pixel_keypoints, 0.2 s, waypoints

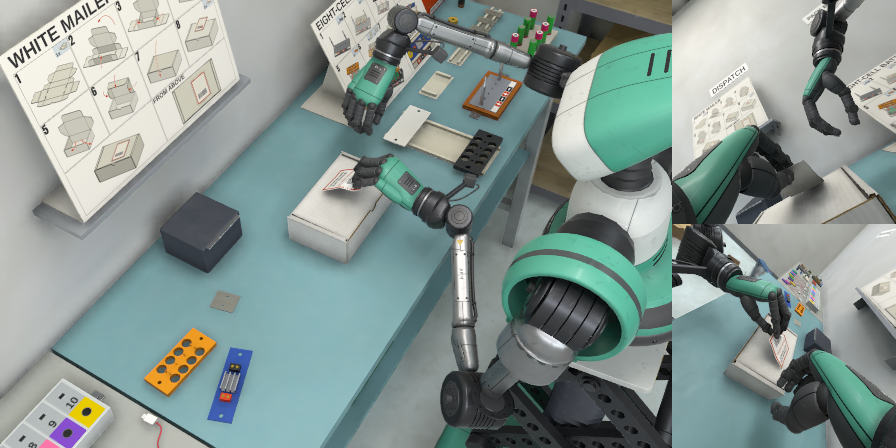R 75 -209 1608, -5 64 77, -56 62 -55, 22, tips 15 29 124, 21 65 125, 4 66 126, -12 66 121, -27 68 109. L 57 -102 1532, -69 -5 72, 45 75 48, 0, tips 15 -40 124, 22 -50 126, 4 -53 124, -13 -48 121, -28 -48 109. Base. Camera 2062, -1 -66 -75

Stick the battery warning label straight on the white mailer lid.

R540283500541341501528360499t500500500i500500500m500500499r500500500l500500500 L574433507531438507526426507t501489496i499510496m500504498r500500500l500499500 B500500500
